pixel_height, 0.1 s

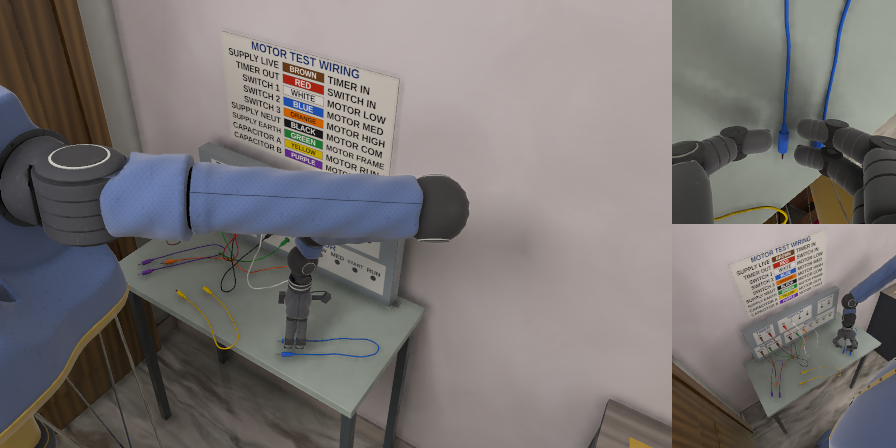R -79 1155 1003, -10 99 -6, 7 -6 -100, 22, tips 0 -23 159, 15 21 160, -15 22 160. Camera 1178, 2 61 79, 100 -3 0

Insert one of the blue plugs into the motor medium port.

R292339008496498500499t500500499i500500500m500499500
